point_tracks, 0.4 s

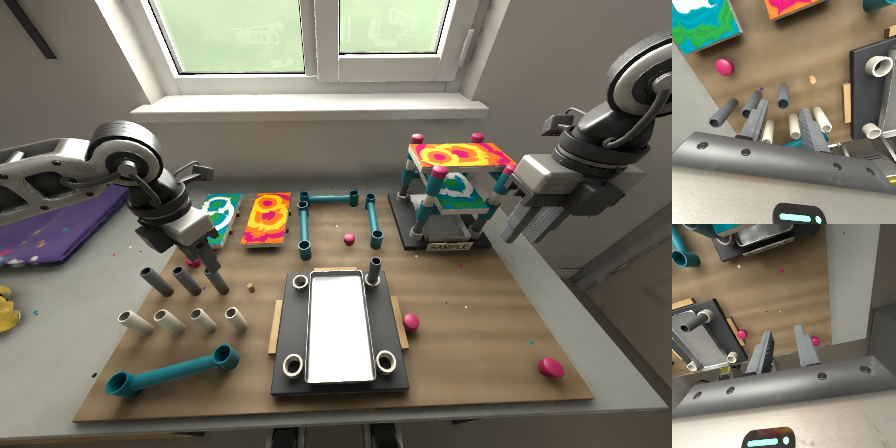R 288 15 346, 0 71 70, 100 0 0, 30. L -243 66 410, 0 71 70, 88 33 -34, 44. Base. Head -2 45. Camera 464, 0 -71 -71
0: (581.9, 162.7, 0.261)
1: (505.5, 232.8, 0.346)
2: (537.8, 232.7, 0.346)
10: (167.4, 209.7, 0.325)
11: (214.2, 266.0, 0.399)
12: (190.6, 252.5, 0.420)
base: (0.000, 0.000, 0.000)
head: (-0.037, 0.784)

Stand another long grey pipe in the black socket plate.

0: (581.7, 162.9, 0.261)
1: (505.3, 233.0, 0.346)
2: (537.7, 232.9, 0.346)
10: (180.1, 227.7, 0.352)
11: (221.8, 277.3, 0.426)
12: (199.2, 264.0, 0.447)
